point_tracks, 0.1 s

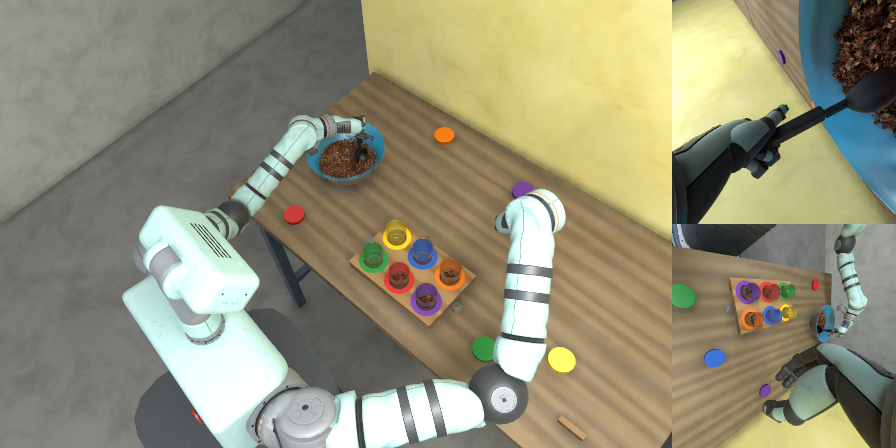R 373 13 1088, 69 17 70, -68 -17 71, 26, tips 13 20 104, 17 59 105, 4 59 105. L 73 -298 1551, 41 -52 75, -91 -20 35, 0, tips 55 -80 66, 19 -34 51, 4 -35 46. Base. Camera 1292, -13 -54 -83
0: (495.4, 219.3, 1.004)
1: (536.7, 232.0, 1.071)
2: (514.7, 227.8, 1.105)
3: (0.013, 0.020, 0.104)
4: (0.017, 0.059, 0.105)
5: (0.004, 0.059, 0.105)
10: (344.3, 133.2, 1.461)
11: (357.9, 115.7, 1.555)
12: (364.5, 116.6, 1.548)
13: (0.055, -0.080, 0.066)
14: (0.019, -0.034, 0.051)
15: (0.004, -0.035, 0.046)
base: (0.000, 0.000, 0.000)

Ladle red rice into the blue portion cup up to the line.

0: (495.5, 219.3, 1.004)
1: (536.7, 231.9, 1.072)
2: (514.9, 227.8, 1.104)
3: (0.012, 0.020, 0.105)
10: (340.8, 131.0, 1.461)
11: (356.9, 116.0, 1.556)
12: (363.3, 116.3, 1.547)
13: (0.054, -0.080, 0.067)
14: (0.020, -0.036, 0.048)
15: (0.004, -0.039, 0.044)
